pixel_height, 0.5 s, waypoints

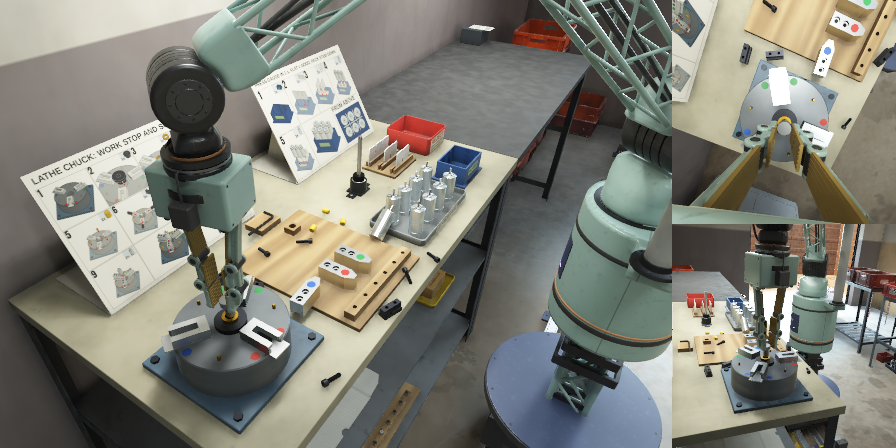R -179 546 567, 1 100 0, 95 -1 -33, 25. Base. Camera 701, 0 58 81, 100 -1 0

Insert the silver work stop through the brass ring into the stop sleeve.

R223296147500500500488 B500501500
